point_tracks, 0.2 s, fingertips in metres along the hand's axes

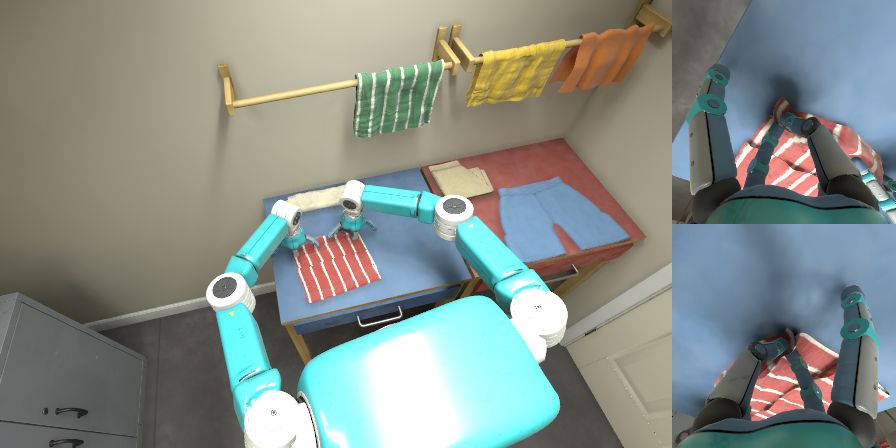R 57 31 1238, 3 54 84, 21 82 -53, 0, tips 0 -3 124, 77 0 121, 0 10 124, -85 0 117. L -134 87 1208, 4 54 84, -17 -82 54, 0, tips 0 5 124, 75 0 122, 0 -8 125, -76 0 122. Base. Camera 1868, -5 -56 -83
0: (352.0, 212.5, 1.137)
1: (351.0, 229.7, 1.243)
2: (352.3, 234.5, 1.232)
3 thumb: (0.000, -0.003, 0.124)
4 index: (0.077, 0.000, 0.121)
5 middle: (0.000, 0.010, 0.124)
6 ring: (-0.085, 0.000, 0.117)
10: (290.1, 230.3, 1.107)
11: (295.0, 246.4, 1.214)
12: (295.7, 251.6, 1.203)
13 thumb: (0.000, 0.005, 0.124)
14 index: (0.075, 0.000, 0.122)
15 middle: (0.000, -0.008, 0.125)
16 ring: (-0.076, 0.000, 0.122)
base: (0.000, 0.000, 0.000)

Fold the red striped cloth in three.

0: (352.8, 211.8, 1.120)
1: (351.3, 228.4, 1.228)
2: (352.6, 233.5, 1.218)
3 thumb: (0.000, 0.014, 0.111)
4 index: (0.076, 0.000, 0.121)
5 middle: (0.000, -0.017, 0.106)
6 ring: (-0.086, 0.000, 0.117)
10: (289.8, 230.3, 1.092)
11: (294.7, 245.8, 1.199)
12: (295.5, 251.0, 1.189)
13 thumb: (0.000, -0.015, 0.111)
15 middle: (0.000, 0.020, 0.104)
16 ring: (-0.075, 0.000, 0.122)
